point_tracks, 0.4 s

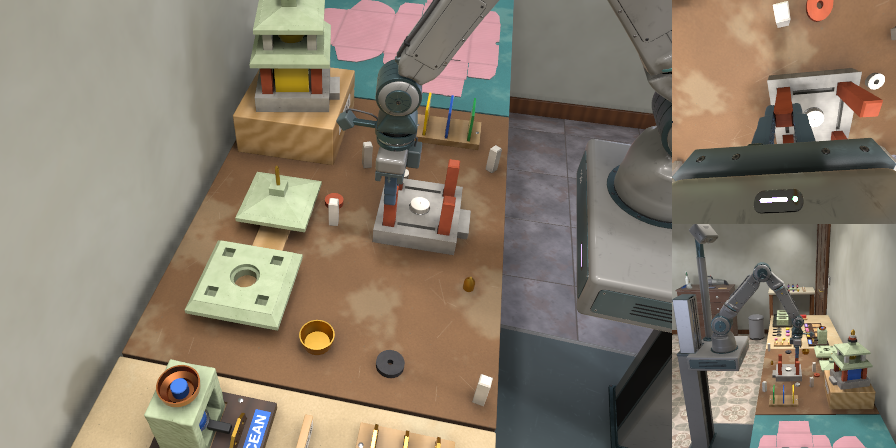R 100 -57 1112, 1 69 72, 22 -70 68, 21. Base. Camera 873, 0 -69 -72
0: (394.3, 139.4, 1.026)
1: (388.5, 199.3, 1.098)
2: (392.0, 184.2, 1.126)
base: (0.000, 0.000, 0.000)

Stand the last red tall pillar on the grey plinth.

0: (394.2, 142.3, 1.031)
1: (388.9, 199.9, 1.107)
2: (391.5, 188.4, 1.128)
